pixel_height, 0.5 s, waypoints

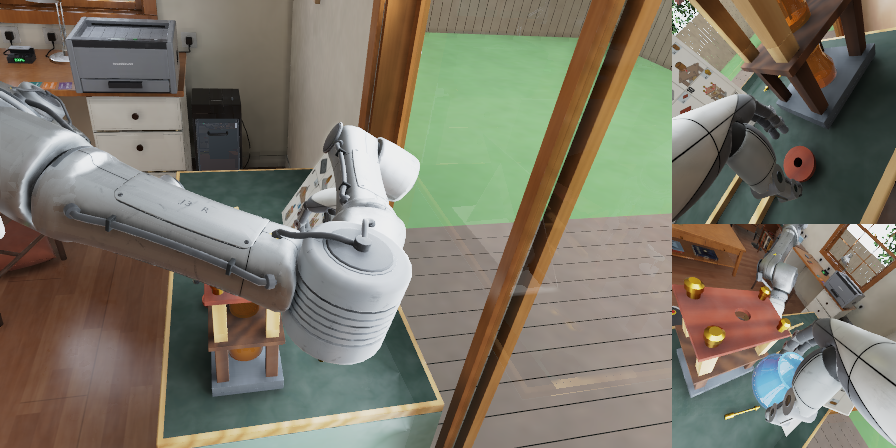R 25 570 742, 1 100 0, -73 0 69, 71, tips 11 6 134, 26 93 135, 7 94 135, -11 46 60. L -215 806 881, 0 100 0, -96 0 27, 72, tips 11 -7 134, 25 -95 135, 7 -95 135, -11 -44 71. Base. Camera 866, 5 57 82, 100 -9 0

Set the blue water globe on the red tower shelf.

R256219353499432501486t499521499i499489500m500491499r500500500 L212284059t500500500i500500500m500500500r500500500 B500500500
